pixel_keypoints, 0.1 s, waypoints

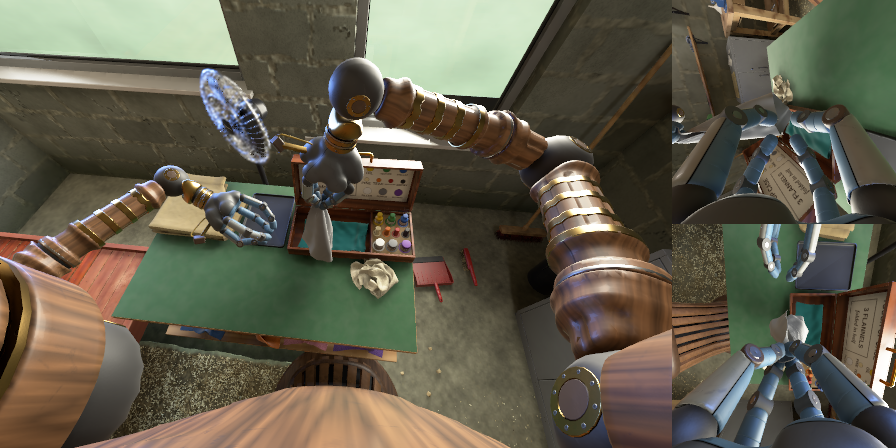R -38 -57 621, -24 50 83, 73 -47 49, 0, tips 0 -8 180, 10 0 181, 0 12 184, -10 2 183. L -207 26 776, 82 50 28, -56 80 21, 34, tips 0 27 178, 27 0 178, 0 -27 178, -27 0 178. Camera 1708, 0 -53 -85

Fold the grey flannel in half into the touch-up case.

R495410500481465503486460497t500527481i461500470m500453467r544498469 L400470513432513503440496504t500499500i499500500m500501500r501500500
